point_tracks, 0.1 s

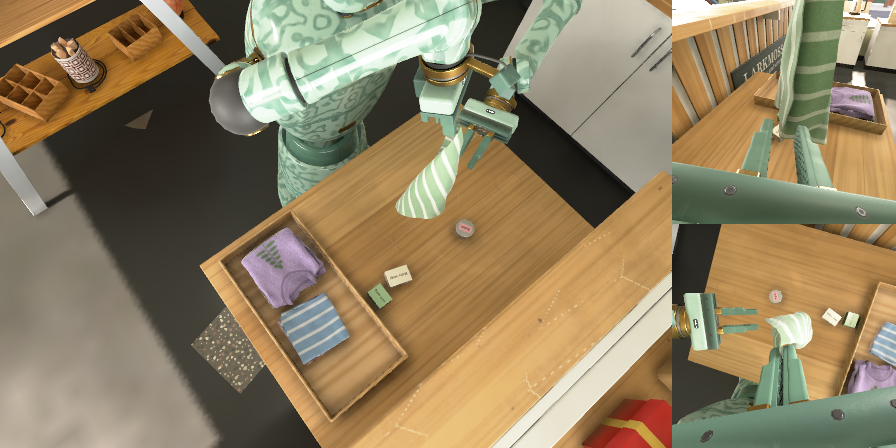R 189 -162 653, 29 44 85, -38 87 -31, 2. L 276 -137 846, -51 86 2, -79 -47 39, 23. Base. Camera 1011, -1 -34 -94
0: (445.5, 69.4, 0.551)
1: (451.3, 119.8, 0.656)
2: (447.5, 130.3, 0.650)
10: (492.6, 110.1, 0.843)
11: (454.6, 154.8, 0.854)
12: (473.1, 163.0, 0.837)
base: (0.000, 0.000, 0.000)

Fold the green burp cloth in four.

0: (445.6, 69.7, 0.551)
1: (451.2, 120.5, 0.656)
2: (447.7, 130.1, 0.650)
10: (487.6, 116.9, 0.845)
11: (450.0, 161.6, 0.857)
12: (468.2, 169.5, 0.838)
